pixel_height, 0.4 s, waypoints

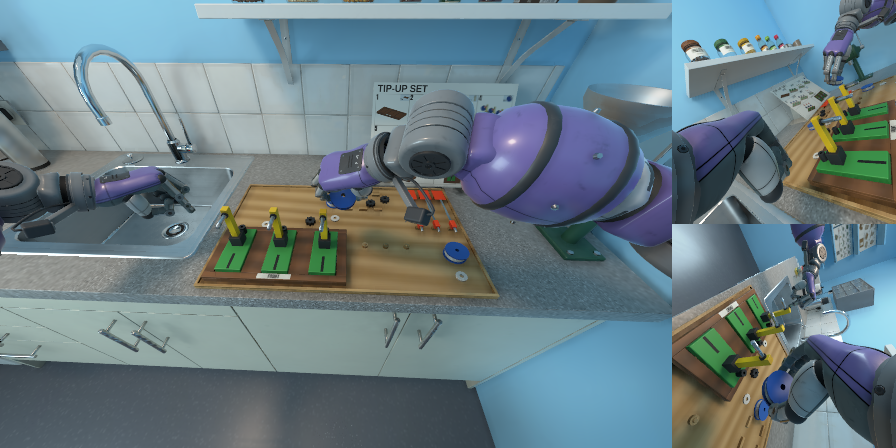R 14 264 357, 6 81 59, -99 -3 14, 44, tips 15 17 124, 24 76 125, 6 76 125, -10 42 56. L -318 309 369, 42 87 27, -64 49 -59, 0, tips 21 -44 80, 17 -48 125, 6 -43 74, -10 -40 66. Base. Head 2 44. Camera 423, 0 69 72, 100 0 0

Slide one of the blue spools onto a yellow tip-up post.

R299202178547501497486t501517497i499491499m500492498r500500501 L187208114t500500500i500500500m500500500r500500500
